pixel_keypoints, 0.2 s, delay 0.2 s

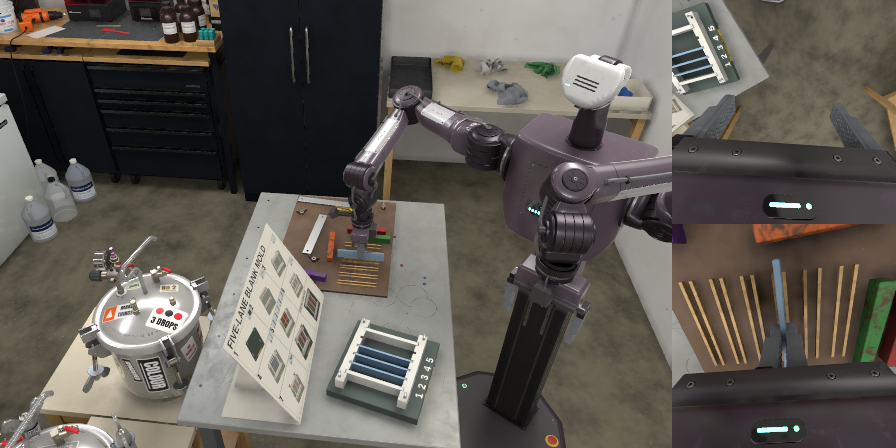R 77 91 1678, 0 78 63, 15 -62 77, 5. L 374 176 993, 1 78 62, 76 40 -51, 110. Base. Camera 1162, -1 -78 -62

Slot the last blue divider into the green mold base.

R525493490523541492523536488 L715570500734667500668616500 B500500500
